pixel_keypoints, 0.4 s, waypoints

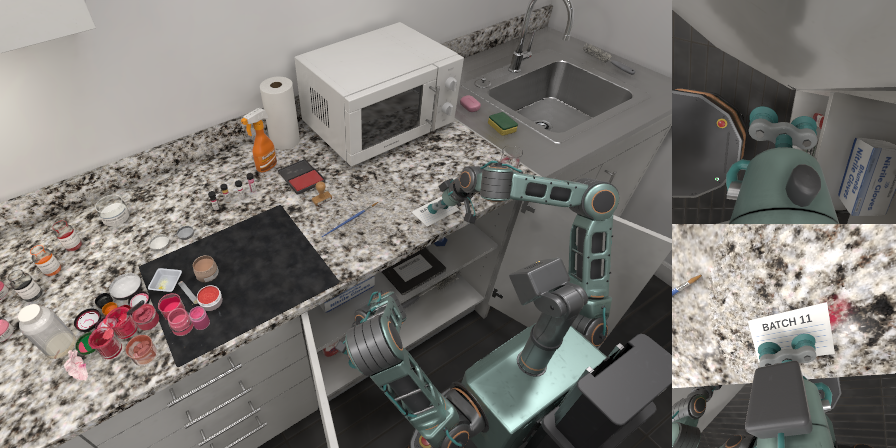R 310 -53 1386, -34 35 87, 83 -32 45, 40. L 41 387 1336, -27 73 63, -47 -67 58, 40. Camera 1921, -5 -69 -72

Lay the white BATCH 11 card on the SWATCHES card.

R606436523597479521602475506 L525660500
